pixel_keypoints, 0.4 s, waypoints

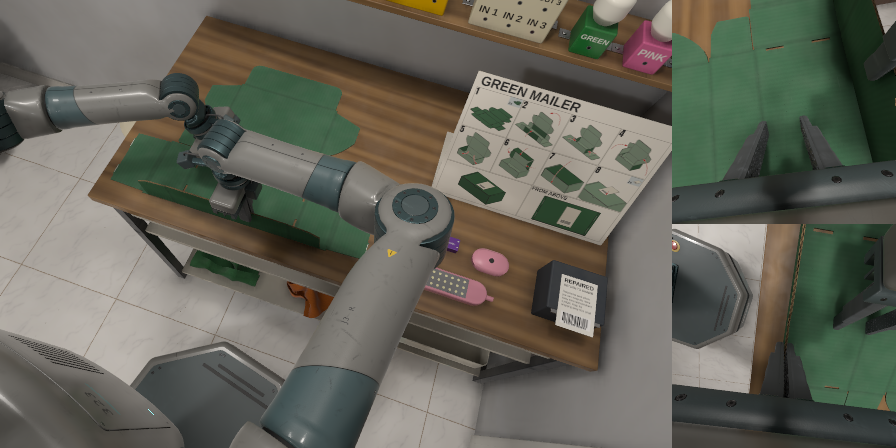R -195 -22 952, -5 41 91, 31 -86 40, 3. L -208 -120 1052, 37 50 78, -32 86 -39, 49. Base. Camera 1659, 5 -41 -91

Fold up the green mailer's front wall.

R402446499408490501411480498 L381365464403436466416397469 B500500500
